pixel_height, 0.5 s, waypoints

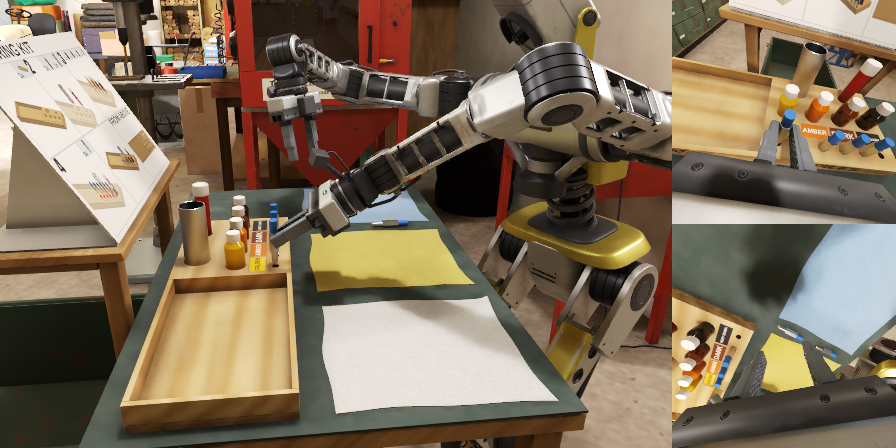R -72 290 1126, 16 98 -14, 67 0 74, 51. L -99 359 836, -85 53 -3, -4 0 100, 16. Base. Camera 453, 0 37 93, 100 1 0

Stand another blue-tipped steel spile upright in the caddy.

R303151162 L278238089500500500484 B500500500
